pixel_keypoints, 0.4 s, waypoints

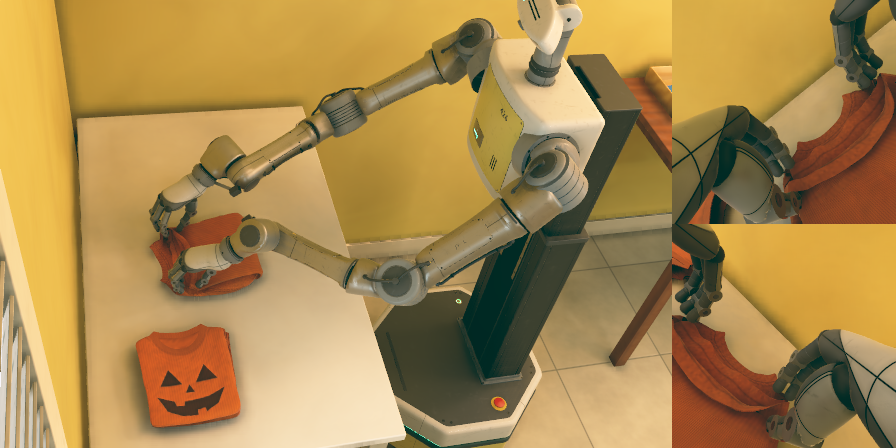R -406 11 2046, -29 73 62, -79 18 -58, 25, tips 15 30 134, 25 71 135, 6 72 135, -11 72 132. L -344 137 1951, -32 67 67, 94 13 32, 26, tips 15 -29 134, 24 -72 135, 6 -71 135, -11 -73 131. Base. Camera 2365, 12 -68 -72

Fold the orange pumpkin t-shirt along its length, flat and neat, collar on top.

R344453502343505500330509503t501505500i500496500m500495500r500492500 L365538502362588501347586503t501495500i500504500m500506500r500507500 B500500500
